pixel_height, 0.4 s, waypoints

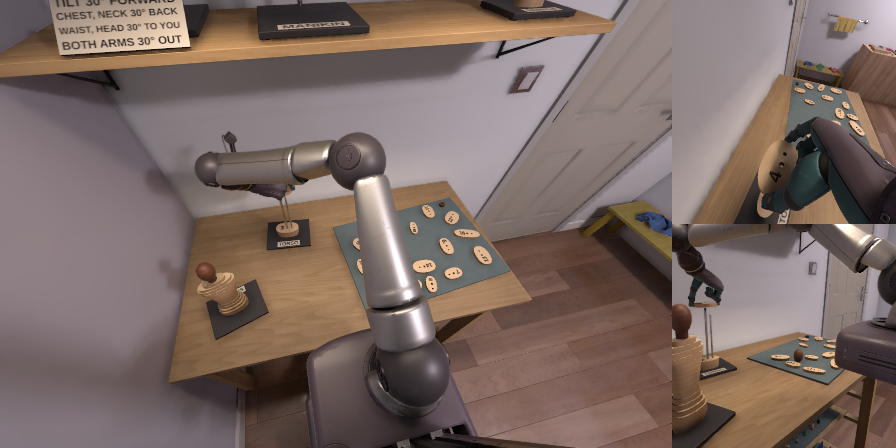R -183 551 575, -5 89 45, 99 0 13, 54, tips 15 1 125, 15 93 126, 6 45 63, -10 43 56, -22 42 51. Base. Camera 805, 0 79 62, 100 0 0

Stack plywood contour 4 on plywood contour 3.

R277191240500500505485t500516500i501484501m500500500r500500500l501499501 B500500500
